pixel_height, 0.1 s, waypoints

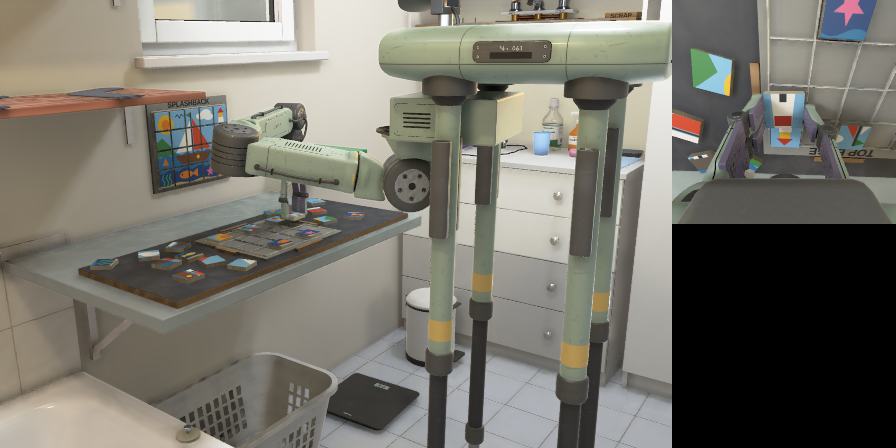R -123 425 1707, 0 100 0, -58 0 -81, 46. Base. Camera 490, 0 26 96, 100 2 0

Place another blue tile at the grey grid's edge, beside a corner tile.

R290210062500504500492 B500500500
